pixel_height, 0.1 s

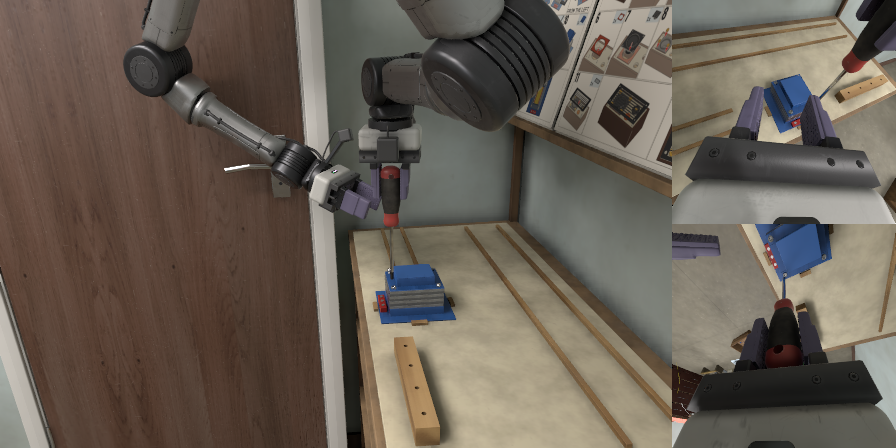R 78 244 815, -1 100 0, 98 1 -21, 33. L 46 304 931, 82 36 -44, -47 0 -88, 45. Base. Camera 489, -2 34 94, 100 5 0

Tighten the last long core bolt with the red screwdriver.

R390179258501449500467 L368202186 B500500500
